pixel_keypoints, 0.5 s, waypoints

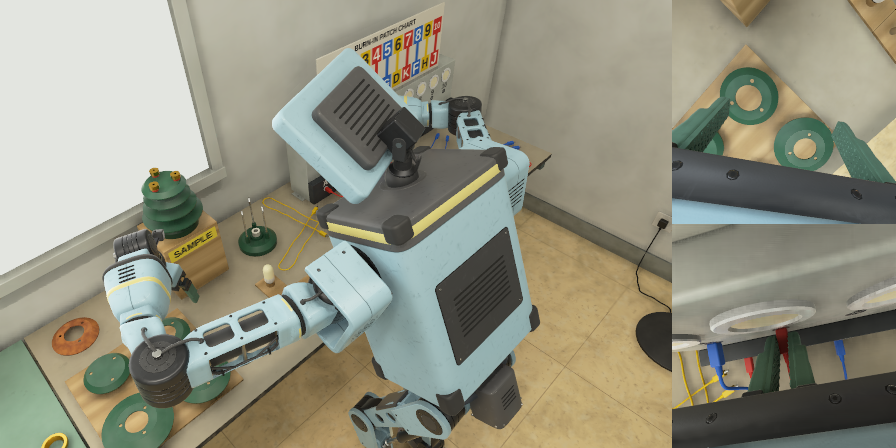R 13 -240 1754, -32 40 86, 72 -49 49, 11. L -399 168 1245, 10 56 82, 97 14 -21, 110. Base. Camera 1163, -3 -73 -68

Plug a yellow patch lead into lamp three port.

R517364493500396491509389495 L317566500 B500500500
